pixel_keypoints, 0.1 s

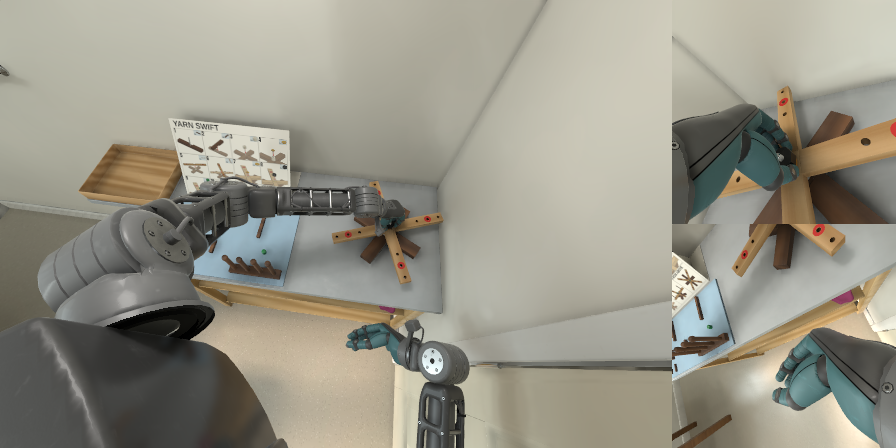R 41 289 647, -94 26 24, 22 -11 97, 10, tips 15 34 125, 21 59 125, 4 59 125, -12 60 122. L 182 3 899, 1 46 89, -90 39 -20, 22, tips 20 -31 124, 24 -67 125, 6 -69 124, -10 -44 56. Base. Head 61 62. Camera 879, 0 -47 -88

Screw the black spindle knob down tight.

R563662499515678499516669499t500500499i500500500m500500500r500500500 L558476507548504508554500505t496464482i497520494m500514495r500500500 B500500500 E500500
